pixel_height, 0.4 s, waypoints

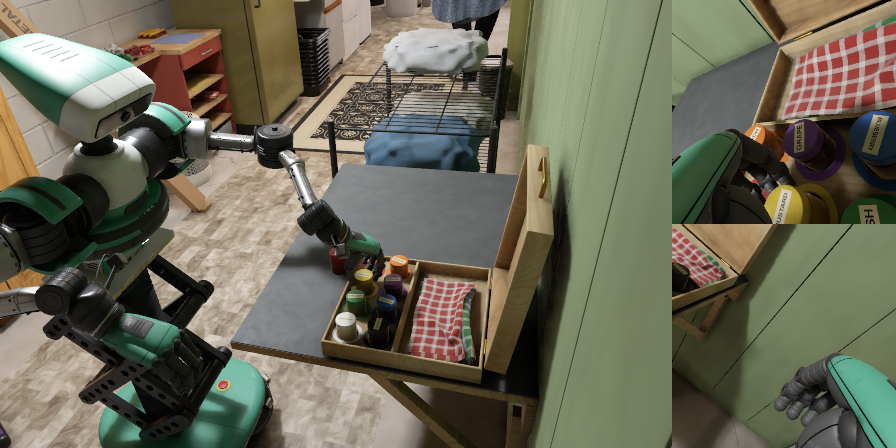R -307 636 562, 14 99 -2, 97 -14 -19, 35, tips 15 22 124, 21 71 125, 4 72 125, -13 72 122, -27 73 109. L 10 772 944, -2 100 4, -93 -1 -37, 38, tips 15 -15 124, 21 -68 125, 4 -67 126, -13 -61 122, -28 -63 109. Base. Camera 837, -4 55 84, 100 8 0

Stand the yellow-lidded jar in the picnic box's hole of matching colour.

R178373200t500500500i500500500r500499500l500500500 L365276065500500500507t500503500i500496500m500496500r500495500l500495500 B500500500
